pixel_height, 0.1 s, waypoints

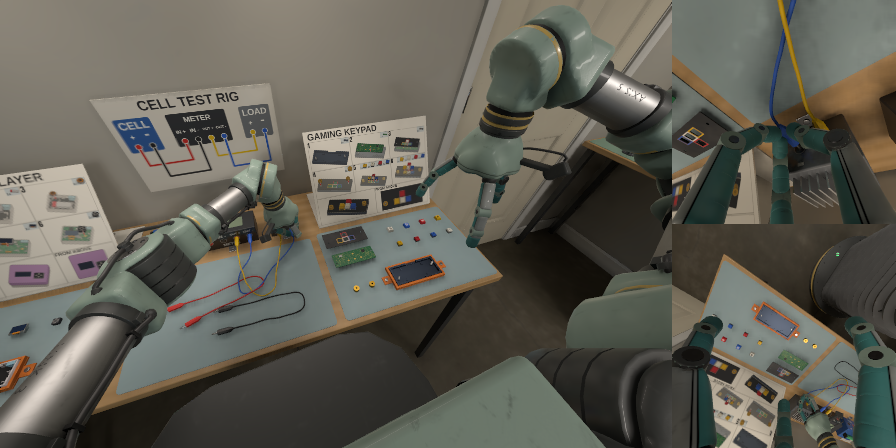R 237 305 346, 0 100 0, -93 0 -37, 142, tips 0 -82 147, 71 41 147, -71 41 147. L -135 553 514, 15 97 21, -96 19 -19, 5, tips 0 12 146, 7 -8 144, -4 -8 144. Base. Camera 589, 0 71 70, 100 0 0

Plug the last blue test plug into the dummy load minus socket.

R461206284500500500500 L291230039505498501518t500474484i474518477m524520476 B500500500
